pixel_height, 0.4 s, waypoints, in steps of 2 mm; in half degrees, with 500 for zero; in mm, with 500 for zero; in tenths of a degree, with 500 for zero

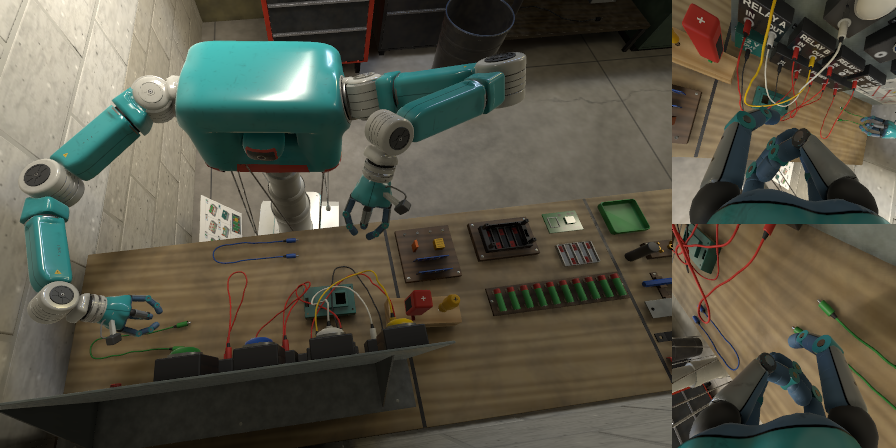R -440 886 147, 60 80 -1, -80 60 7, 0, tips 0 22 80, 15 0 123, 0 -7 98, -15 0 123. L 63 667 288, -18 80 -58, -24 -60 -76, 0, tips 0 -22 80, 15 0 123, 0 8 98, -15 0 123. Base. Camera 1860, 1 91 42, 100 -1 0

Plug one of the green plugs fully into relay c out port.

R163323454497483500500t500501505i500500500m500490489r500500500 L361231597t500499505i500500500m500509489r500500500 B500500500
